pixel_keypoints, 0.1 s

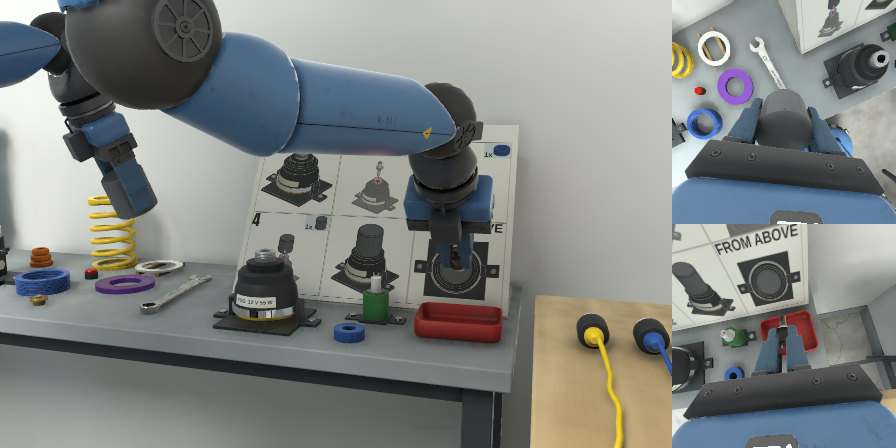R 152 38 815, 22 63 74, 95 4 -32, 13. L -290 -40 924, 27 84 47, 61 22 -76, 59. Camera 1045, 0 -99 -17

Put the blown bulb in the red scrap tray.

R611457500609549500631552501 L259341500306463504288450496
